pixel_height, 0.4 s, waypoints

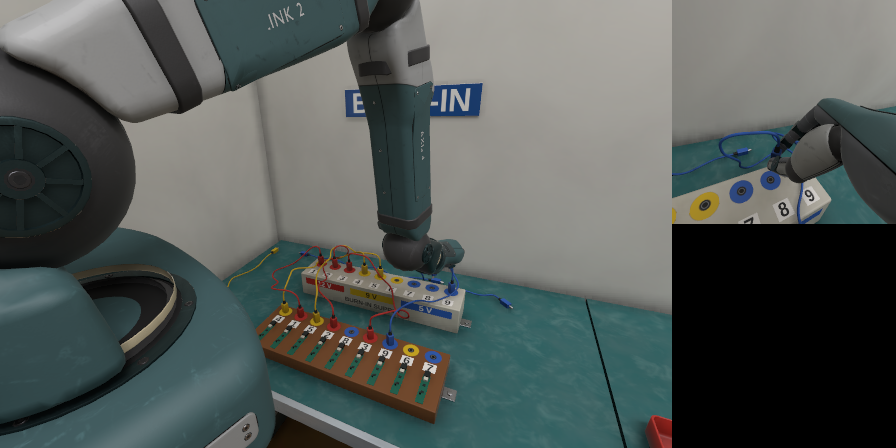R 197 390 634, -2 82 57, 95 -17 28, 1, tips 15 36 124, 16 59 126, 6 45 63. Base. Camera 508, -2 39 92, 100 6 0

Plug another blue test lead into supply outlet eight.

R434269114500500500499t502511496i501490497m500500500 B500500500
